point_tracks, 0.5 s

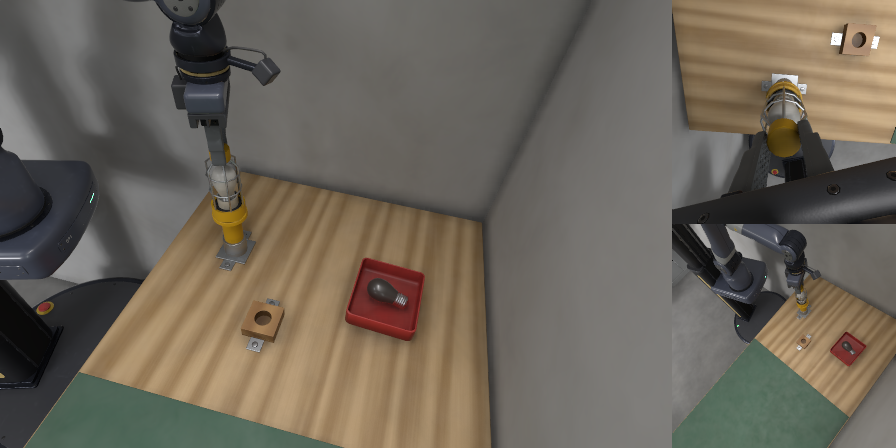R -180 -115 602, -7 69 72, 14 72 -68, 30. Camera 604, 7 -69 -72
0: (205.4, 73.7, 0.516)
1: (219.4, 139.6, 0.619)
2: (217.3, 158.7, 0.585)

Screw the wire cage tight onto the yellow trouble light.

0: (205.4, 73.8, 0.516)
1: (220.0, 137.8, 0.623)
2: (216.4, 161.1, 0.581)
